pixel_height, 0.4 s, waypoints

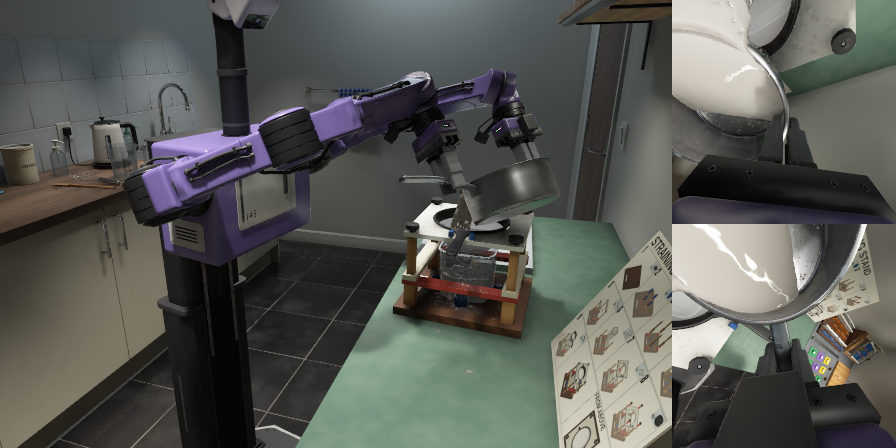R 227 254 961, 30 80 -51, 38 -59 -71, 23. L 426 253 1069, 29 80 -52, 88 -1 48, 10. Base. Camera 578, -1 32 95, 100 2 0

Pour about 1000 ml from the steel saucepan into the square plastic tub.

R450183327497501498477 L531168329498500499490 B500500500
